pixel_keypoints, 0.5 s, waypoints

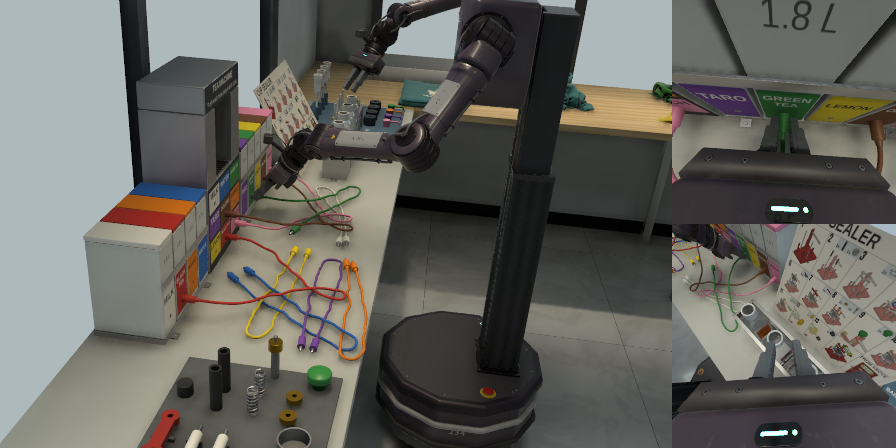R 47 -438 2292, -54 84 -9, -67 -36 65, 24. L -213 -82 1968, -68 61 40, 16 -41 90, 14. Base. Camera 1620, 5 -90 -44

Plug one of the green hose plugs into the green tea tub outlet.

R532250501517298501508293501 L450412500422452497421457503 B501500499
